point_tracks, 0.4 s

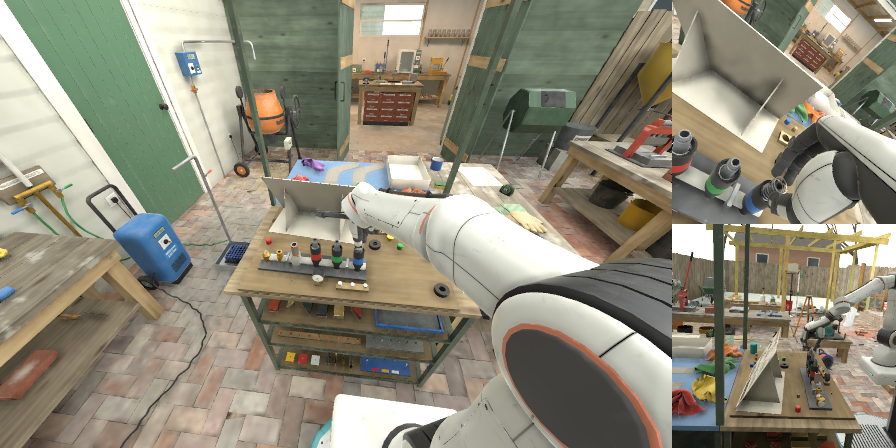R 82 62 775, 3 75 66, 23 -65 73, 19, tips 21 46 176, 34 86 178, 9 86 178, -15 61 79, -31 59 72. Base. Head 6 40. Camera 712, 0 -77 -64
0: (360.3, 213.8, 0.696)
1: (357.9, 244.8, 0.761)
2: (359.6, 236.9, 0.789)
3: (0.021, 0.046, 0.176)
4: (0.034, 0.086, 0.178)
5: (0.009, 0.086, 0.178)
6: (-0.015, 0.061, 0.079)
7: (-0.031, 0.059, 0.072)
base: (0.000, 0.000, 0.000)
head: (0.113, 0.692)

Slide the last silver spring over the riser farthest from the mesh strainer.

0: (359.9, 218.1, 0.707)
1: (357.9, 246.6, 0.778)
2: (358.9, 241.8, 0.795)
3: (0.021, 0.054, 0.174)
4: (0.034, 0.083, 0.177)
5: (0.008, 0.080, 0.176)
6: (-0.015, 0.062, 0.079)
7: (-0.030, 0.059, 0.073)
